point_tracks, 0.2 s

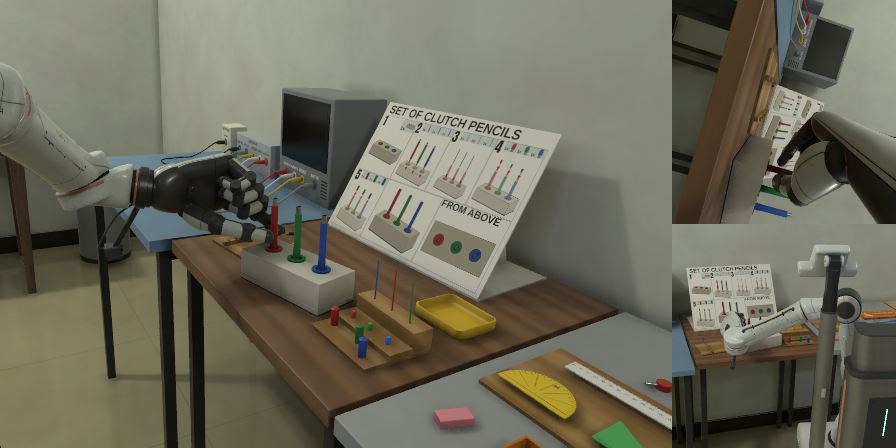R -111 11 905, 88 45 -18, 38 -41 83, 5, tips 19 48 176, 24 86 178, 9 64 93, -14 58 83, -31 58 76. Camera 388, 6 -95 -32
0: (206.3, 197.8, 0.927)
1: (263.4, 233.1, 0.895)
2: (270.8, 226.7, 0.916)
3: (0.019, 0.048, 0.176)
4: (0.024, 0.086, 0.178)
5: (0.009, 0.064, 0.093)
6: (-0.014, 0.058, 0.083)
7: (-0.031, 0.058, 0.076)

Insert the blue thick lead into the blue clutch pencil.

0: (206.0, 197.2, 0.927)
1: (263.0, 232.6, 0.894)
2: (270.6, 226.0, 0.916)
3: (0.021, 0.047, 0.177)
4: (0.023, 0.086, 0.178)
5: (0.008, 0.062, 0.103)
6: (-0.014, 0.058, 0.088)
7: (-0.030, 0.056, 0.082)
